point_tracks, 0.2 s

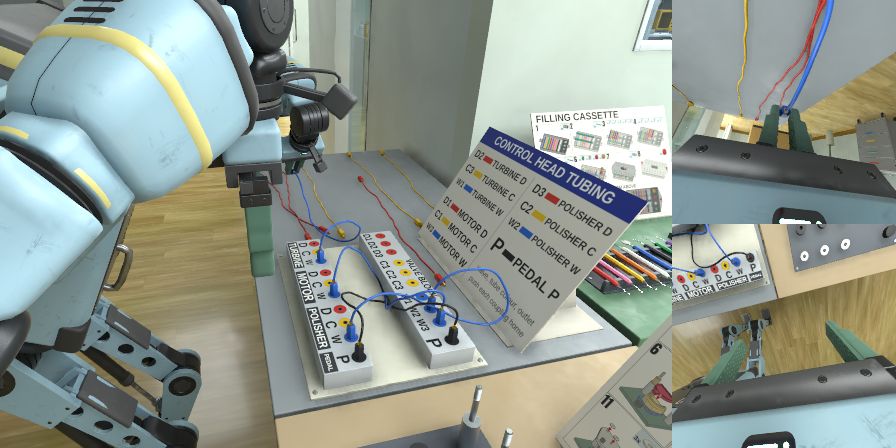R -80 8 441, -1 88 47, 23 46 -86, 110. L -117 -148 1153, -27 43 86, -91 19 -38, 14. Base. Camera 525, 1 -88 -47
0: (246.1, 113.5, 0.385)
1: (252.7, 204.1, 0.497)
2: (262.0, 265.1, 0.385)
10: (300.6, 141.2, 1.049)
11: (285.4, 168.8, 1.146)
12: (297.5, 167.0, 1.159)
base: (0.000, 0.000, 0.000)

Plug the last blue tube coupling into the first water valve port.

0: (246.1, 113.3, 0.385)
1: (252.7, 204.0, 0.497)
2: (262.0, 264.8, 0.386)
10: (322.9, 136.0, 1.038)
11: (311.1, 169.2, 1.131)
12: (318.3, 168.1, 1.138)
